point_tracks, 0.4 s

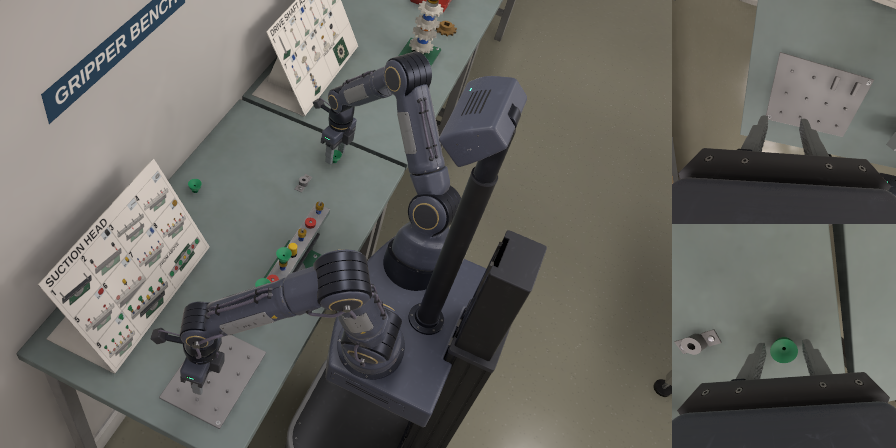R -2 -209 2156, -11 62 78, 60 -59 55, 52. L -287 331 1546, -12 62 77, 26 -73 63, 45. Base. Camera 1571, 12 -62 -77
0: (338.8, 124.0, 2.063)
1: (327.2, 159.6, 2.136)
2: (341.5, 146.8, 2.176)
10: (200.1, 349.9, 1.453)
11: (207.3, 364.2, 1.566)
12: (195.8, 390.4, 1.525)
base: (0.000, 0.000, 0.000)

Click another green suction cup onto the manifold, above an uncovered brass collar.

0: (339.2, 124.0, 2.063)
1: (331.1, 155.9, 2.147)
2: (337.6, 150.3, 2.165)
10: (200.1, 350.0, 1.453)
11: (207.3, 364.2, 1.566)
12: (195.8, 390.5, 1.525)
